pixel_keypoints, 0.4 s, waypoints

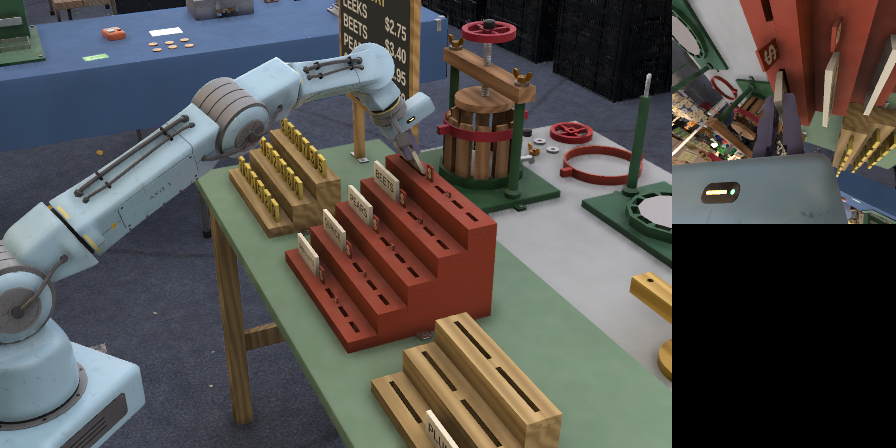R 141 -139 1587, 45 69 57, -82 57 -6, 6. Base. Camera 893, -3 -88 -48

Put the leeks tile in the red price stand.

R546324503577392503567400503 B500500500
